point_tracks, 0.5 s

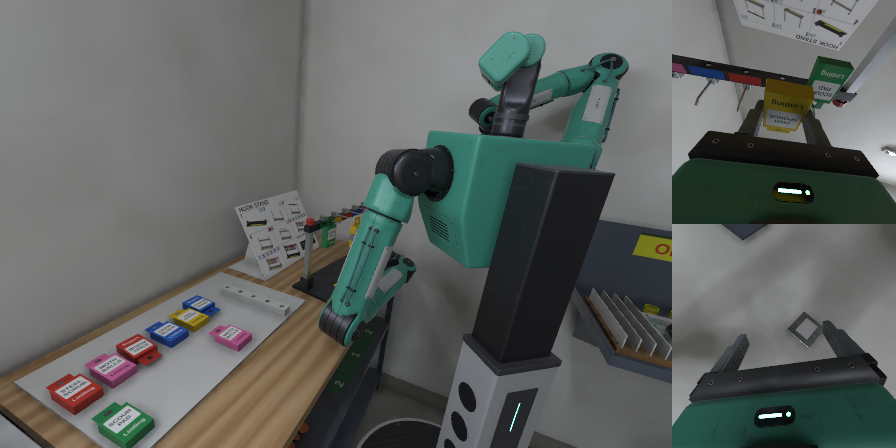R 606 -263 1141, 64 46 62, -73 62 29, 110. L 79 42 1165, -74 -57 35, -55 22 -81, 55. Base. Camera 608, 9 -95 -31
0: (491.5, 129.1, 1.066)
1: (518.6, 138.0, 1.122)
2: (486.8, 162.5, 1.160)
10: (382.2, 254.0, 1.123)
11: (351.3, 236.9, 1.135)
12: (361.3, 231.9, 1.195)
base: (0.000, 0.000, 0.000)

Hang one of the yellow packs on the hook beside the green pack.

0: (491.8, 129.1, 1.066)
1: (518.9, 137.9, 1.121)
2: (487.0, 162.5, 1.159)
10: (381.5, 252.4, 1.132)
11: (351.5, 234.5, 1.144)
12: (361.2, 230.0, 1.202)
